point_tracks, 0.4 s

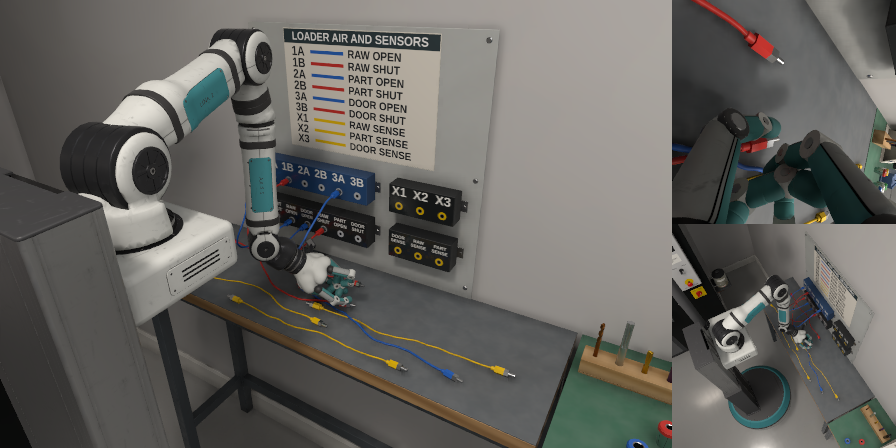R 26 169 1246, 76 50 42, 39 16 -91, 28, tips 0 -18 146, -14 4 120, 15 22 108, -12 16 147, 20 7 92. Base. Camera 1646, -4 -89 -46
0: (307.9, 268.6, 1.196)
1: (341.6, 288.5, 1.267)
2: (349.5, 293.9, 1.224)
3: (0.000, -0.018, 0.146)
4: (-0.014, 0.004, 0.120)
5: (0.015, 0.022, 0.108)
6: (-0.012, 0.016, 0.147)
7: (0.020, 0.007, 0.092)
base: (0.000, 0.000, 0.000)

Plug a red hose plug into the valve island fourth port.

0: (305.6, 270.2, 1.212)
1: (341.2, 293.2, 1.270)
2: (346.0, 299.3, 1.225)
3: (0.000, -0.018, 0.145)
4: (-0.015, 0.005, 0.118)
5: (0.016, 0.022, 0.108)
7: (0.020, 0.007, 0.093)
